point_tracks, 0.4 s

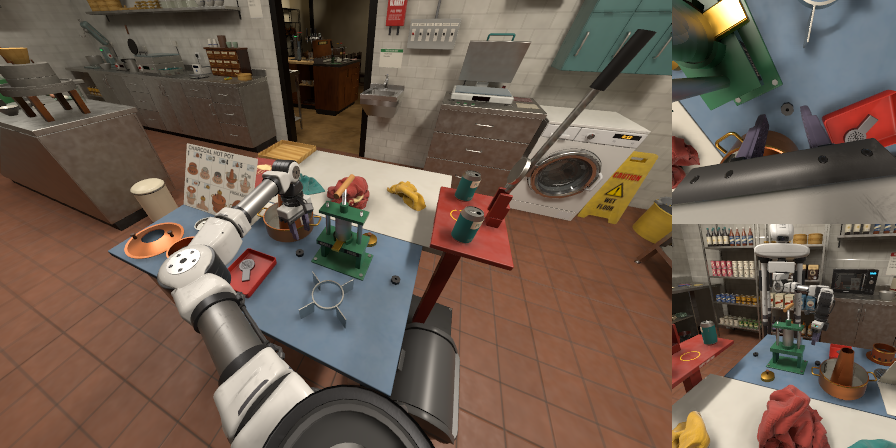R -120 26 779, 10 79 60, -58 53 -61, 46. Base. Head 7 41. Camera 675, 0 -76 -66
0: (292.9, 201.2, 0.707)
1: (306.6, 225.5, 0.799)
2: (293.8, 236.0, 0.759)
base: (0.000, 0.000, 0.000)
head: (0.123, 0.715)

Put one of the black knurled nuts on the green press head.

0: (293.5, 216.6, 0.760)
1: (305.1, 237.9, 0.852)
2: (289.3, 245.0, 0.825)
